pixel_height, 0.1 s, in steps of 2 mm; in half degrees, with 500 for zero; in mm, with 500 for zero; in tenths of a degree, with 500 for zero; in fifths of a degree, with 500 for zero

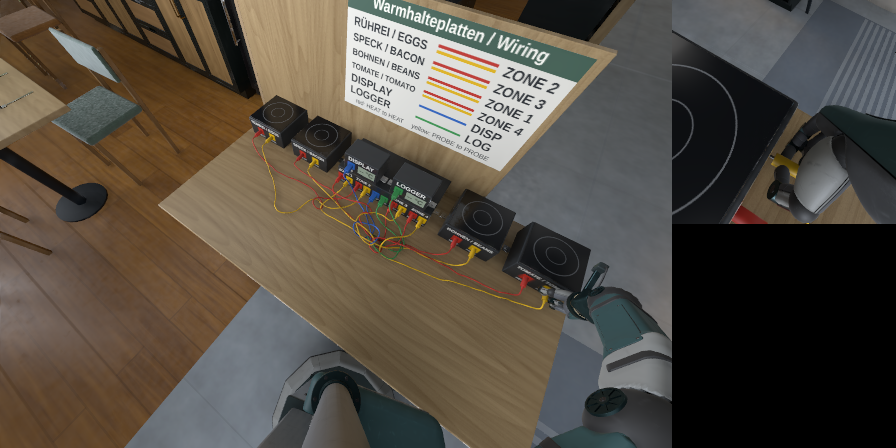R 603 753 168, -25 80 55, 71 54 -46, 2, tips 16 35 105, 18 57 107, 6 46 63. Base. Head 108 62. Camera 1579, 0 88 47, 100 0 0

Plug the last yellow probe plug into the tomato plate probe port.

R541291413500499500498t504516491i504483489m500500500 B500500500
